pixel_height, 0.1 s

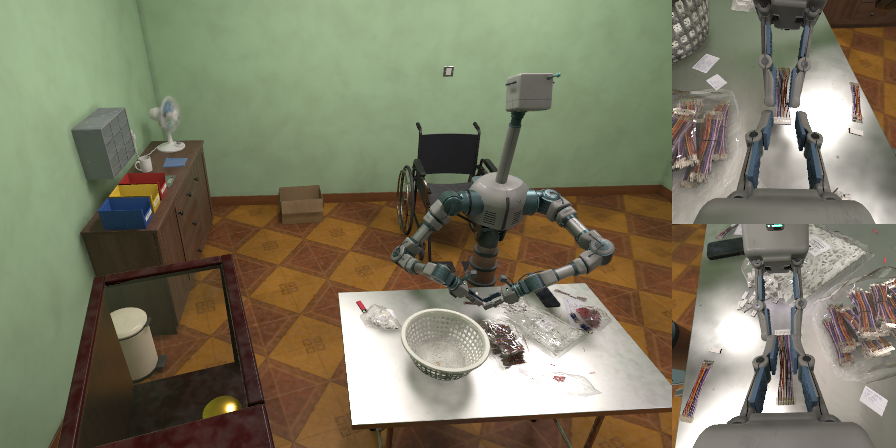R 623 1313 1539, 80 59 -9, -11 0 -99, 15. L 659 1328 1539, -81 58 8, 9 -2 100, 29. Base. Camera 1343, 0 52 86, 100 0 0

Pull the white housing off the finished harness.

R477300030500500500497 L485303016500500500500
